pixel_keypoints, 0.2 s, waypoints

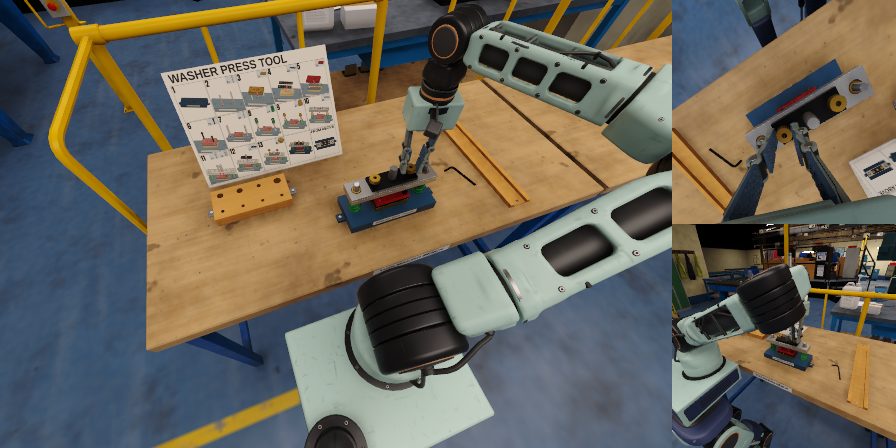R 184 -145 658, -1 53 85, -100 5 -4, 25. Base. Camera 627, 0 -53 -85

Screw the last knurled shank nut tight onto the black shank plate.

R589347500582413493567406507 B500500500
